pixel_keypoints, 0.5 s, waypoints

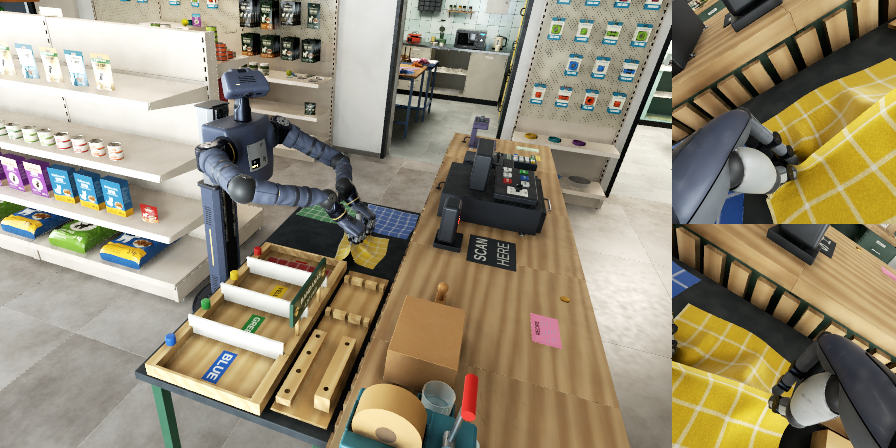R 76 71 1647, 2 77 63, 95 18 -25, 0, tips 15 33 125, 18 45 124, 6 45 63, -10 43 56, -22 42 51. L 119 44 1808, -5 95 30, -95 -14 28, 0, tips 14 -39 125, 23 -51 126, 3 -49 126, -10 -40 61, -20 -39 55. Base. Camera 929, 5 -87 -49

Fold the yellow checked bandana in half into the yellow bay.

R519489499514524500522527498t501512497i501492496m500500500r500500500l500500500 L530470498525511499529512499t504474489i497513494m503512493r500499496l500499497 B500500500
